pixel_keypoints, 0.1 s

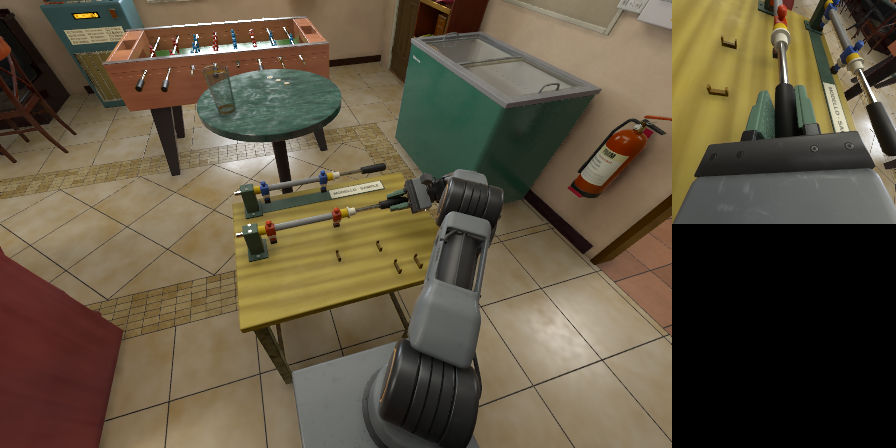R 172 -66 846, -96 26 12, -24 -96 16, 27. Camera 692, 0 -66 -75

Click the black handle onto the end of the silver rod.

R591451496553472499551462494
